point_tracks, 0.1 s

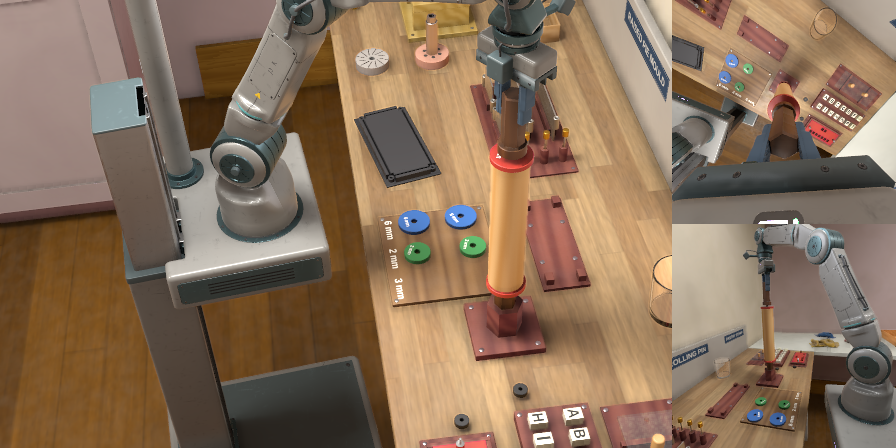R 261 -168 1593, 8 71 70, 66 49 -57, 31. Base. Camera 1520, -8 -71 -70
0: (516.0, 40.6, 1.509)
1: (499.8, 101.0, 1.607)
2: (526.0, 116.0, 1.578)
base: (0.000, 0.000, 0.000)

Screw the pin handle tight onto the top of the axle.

0: (516.0, 41.9, 1.510)
1: (510.2, 105.5, 1.601)
2: (515.3, 113.6, 1.587)
